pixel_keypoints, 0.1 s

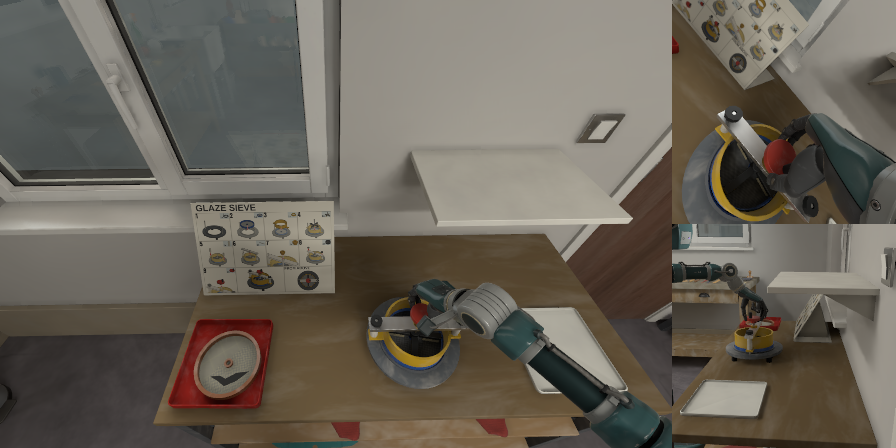R 210 218 696, 1 70 71, -33 -67 67, 49, tips 16 14 124, 24 78 125, 6 79 125, -10 43 56, -22 42 51. Base. Camera 819, 0 -71 -71

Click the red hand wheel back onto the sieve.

R596595507591650514579620499t503538489i498479496m500482495r500500500l500500500 B500500500
